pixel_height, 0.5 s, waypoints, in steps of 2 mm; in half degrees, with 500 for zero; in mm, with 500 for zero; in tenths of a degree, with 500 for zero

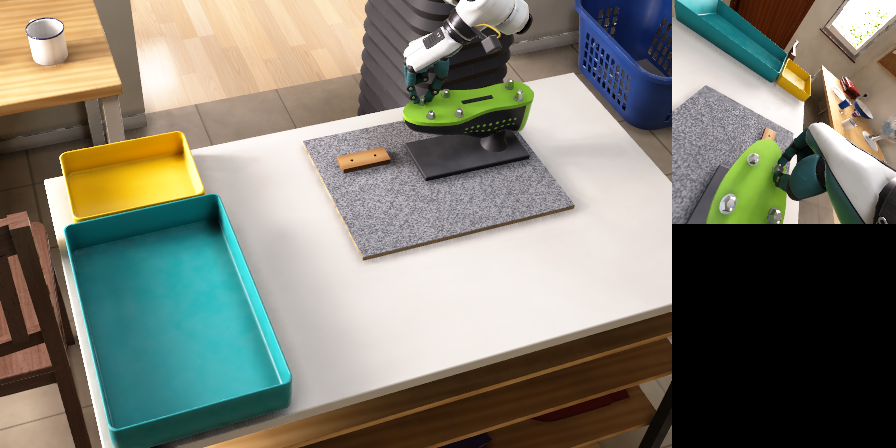R 206 1087 1423, 1 100 0, -98 1 -18, 1, tips 14 35 124, 16 57 125, 6 45 62, -10 42 56, -22 42 51. Base. Camera 2097, 3 71 70, 100 -4 0

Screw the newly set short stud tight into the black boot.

R421096505500445501512t501492500i499508500m500498506r500499504l500499504 B500500500
